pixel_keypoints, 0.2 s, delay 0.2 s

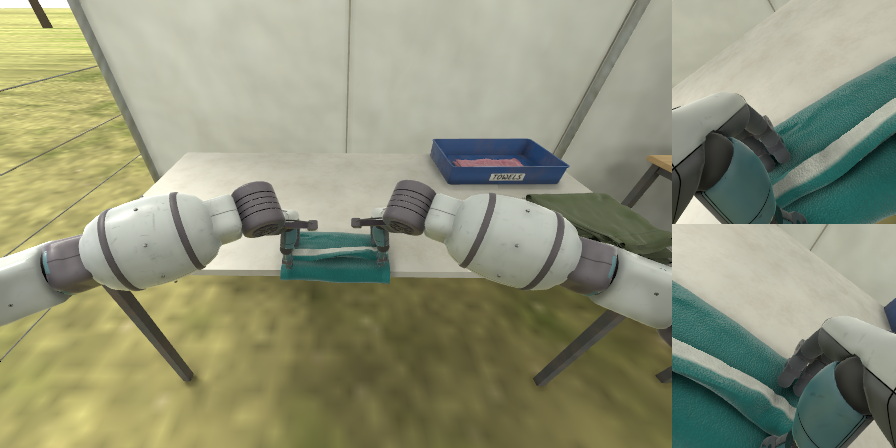R 118 68 741, 0 77 64, 1 -64 77, 59, tips 21 19 153, 30 98 155, 6 98 155. L -122 74 731, 0 78 63, 0 63 -78, 59, tips 21 -19 153, 30 -98 155, 6 -98 154. Base. Head 0 39. Camera 555, 0 -78 -63

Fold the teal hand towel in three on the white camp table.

R547485493544552498540525490t500502500i500497500m500498500 L449488497452555502456527494t500496500i500504500m500504500 B500500500
